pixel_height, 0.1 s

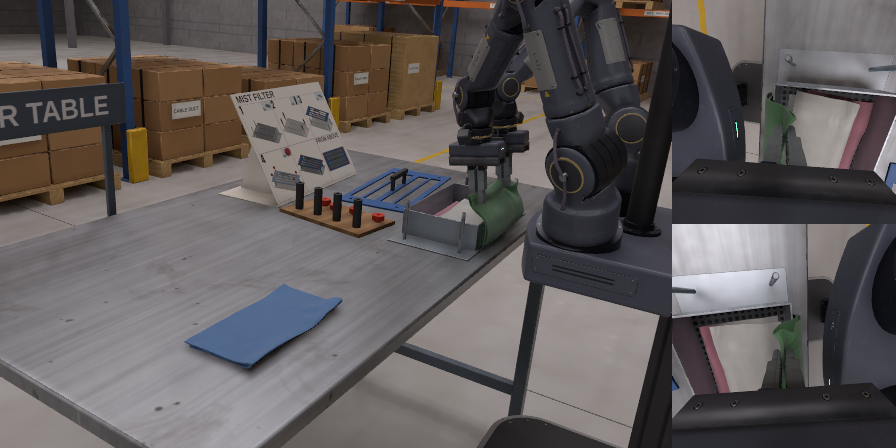R 424 384 1470, 14 99 -10, 83 -17 -54, 5. L 331 384 1327, 14 99 -9, -83 16 54, 5. Base. Camera 491, 2 33 94, 100 -5 0

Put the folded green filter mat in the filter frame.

R498182100498500496495 L472198100498500496499 B500500500
